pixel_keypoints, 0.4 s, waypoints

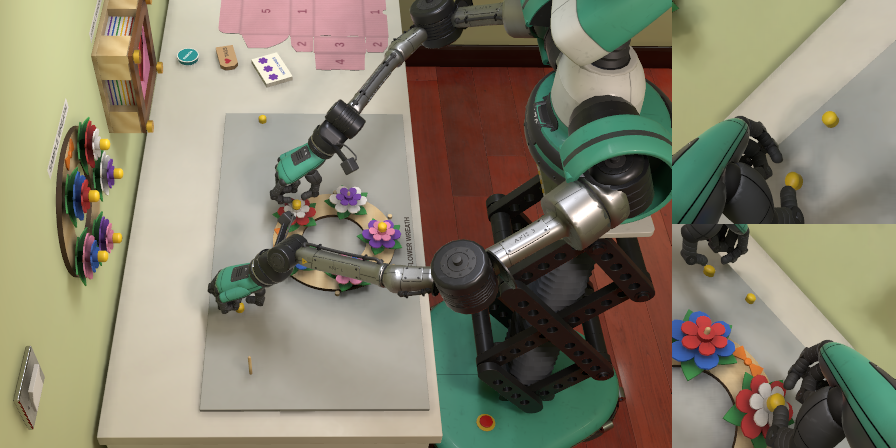R -83 -48 1884, -2 64 76, -96 19 -19, 9, tips 18 30 106, 18 65 108, 6 43 73, -9 41 65, -21 40 58. L -191 155 1765, -3 64 77, 99 10 -5, 16, tips 17 -25 106, 17 -69 108, 6 -43 74, -10 -40 66, -21 -39 60. Base. Camera 1491, 2 -64 -77

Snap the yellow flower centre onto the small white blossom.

R459406501464464500455467501t500504500i500494500m500500500r500500501l500499501 L399561500412618500392615500t500500500i500500500m500500499r499500499l501500500 B500500500
